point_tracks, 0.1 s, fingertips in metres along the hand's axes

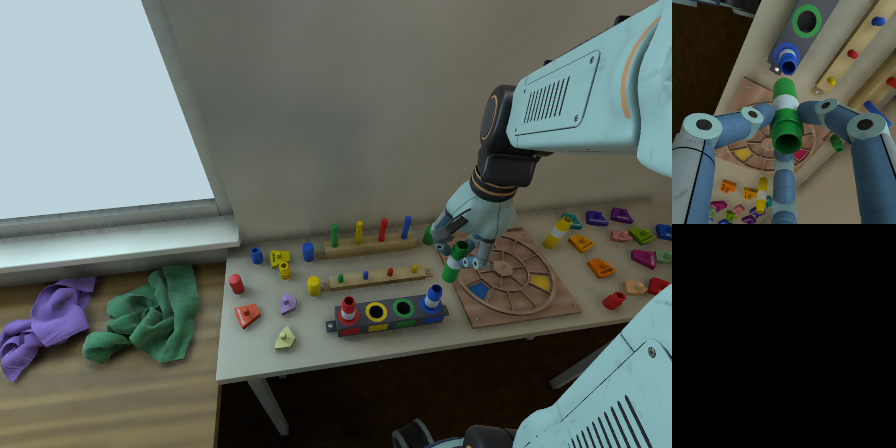R 213 49 561, 0 66 75, -15 -74 65, 22, tips 0 -17 146, 18 11 147, -16 9 147. Base. Camera 661, 0 -67 -74
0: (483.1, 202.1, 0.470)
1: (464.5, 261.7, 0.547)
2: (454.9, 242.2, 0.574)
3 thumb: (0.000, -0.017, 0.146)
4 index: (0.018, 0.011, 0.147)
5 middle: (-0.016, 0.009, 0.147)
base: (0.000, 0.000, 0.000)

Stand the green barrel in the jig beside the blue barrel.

0: (449.1, 218.3, 0.483)
1: (433.4, 270.6, 0.565)
2: (428.2, 258.1, 0.582)
3 thumb: (0.000, -0.008, 0.142)
4 index: (0.005, 0.003, 0.140)
5 middle: (-0.005, 0.003, 0.141)
